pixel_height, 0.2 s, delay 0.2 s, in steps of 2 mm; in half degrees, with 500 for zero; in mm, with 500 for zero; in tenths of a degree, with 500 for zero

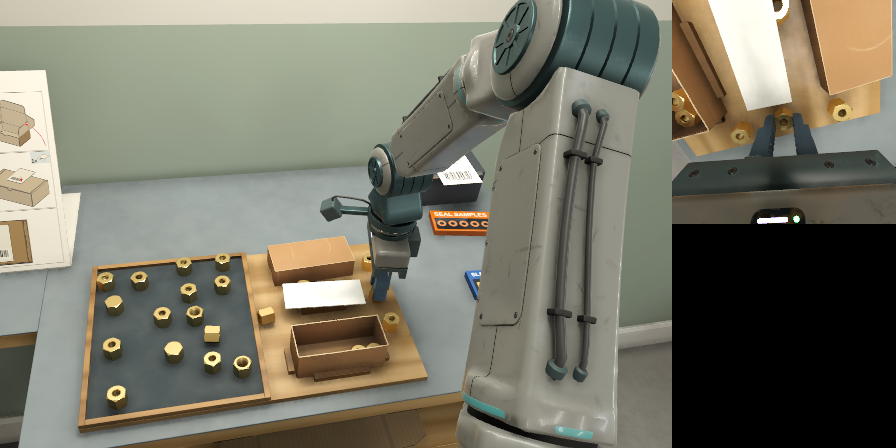R 125 672 648, 0 100 0, -4 0 100, 21. Base. Camera 1509, 6 65 76, 100 -9 0

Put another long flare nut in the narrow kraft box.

R377272436500510500491 B500500500
